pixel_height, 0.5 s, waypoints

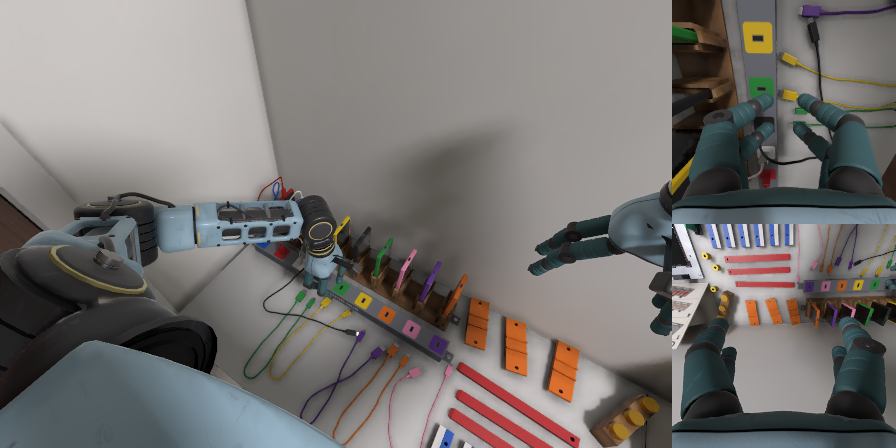R 319 345 187, 0 100 0, -82 0 57, 112, tips 19 -66 131, 19 66 131, -19 66 131, -19 -66 131. L -20 675 369, 9 99 -6, -55 0 -84, 24, tips 19 21 131, 19 -19 131, -19 -19 131, -19 19 131. Base. Camera 772, 0 78 63, 100 0 0

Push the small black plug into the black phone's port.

R598282427500500500500 L335309091466482438498t500497501i500499500m500500500r500501500 B500500500
